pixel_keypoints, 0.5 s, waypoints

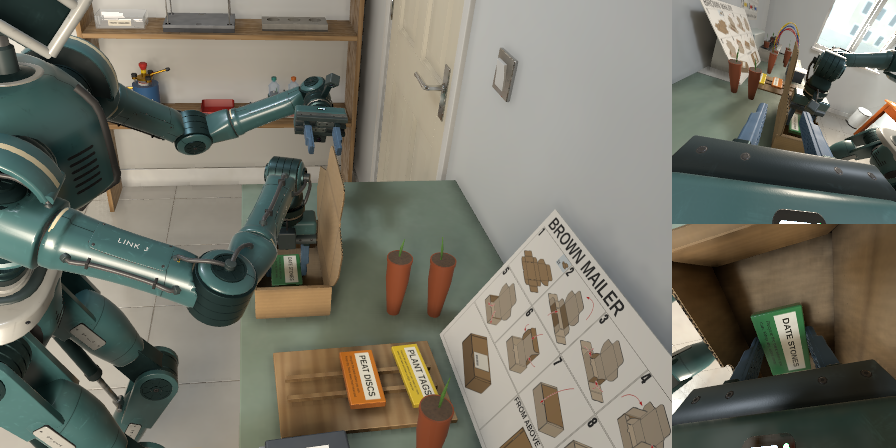R -97 87 1182, -4 83 55, 99 -3 12, 57. L -23 -158 1255, 12 70 -71, -98 -3 -19, 46. Base. Camera 1609, 5 -83 -55

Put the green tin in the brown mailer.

R449496505432573505466571504 B500500500
